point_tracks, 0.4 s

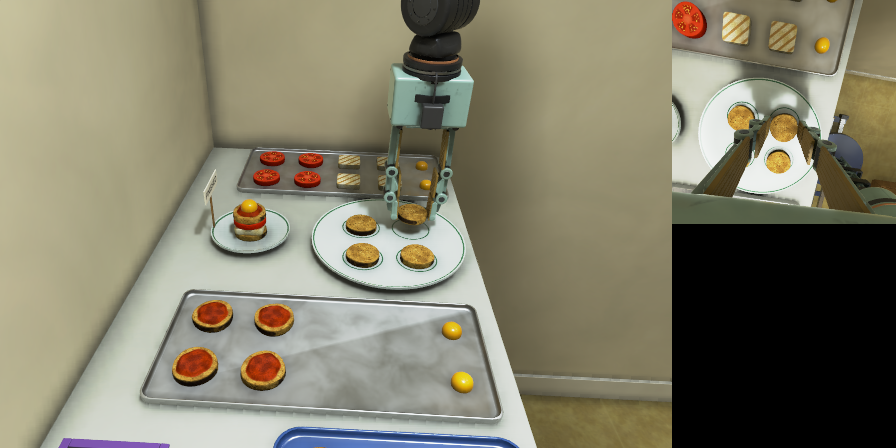R 139 -36 900, -3 83 55, 100 3 1, 54. Camera 521, 3 -83 -55
0: (420.5, 141.8, 0.834)
1: (391.7, 202.5, 0.900)
2: (432.9, 203.8, 0.900)

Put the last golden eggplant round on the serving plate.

0: (418.8, 153.2, 0.846)
1: (390.9, 212.3, 0.912)
2: (430.4, 213.6, 0.912)
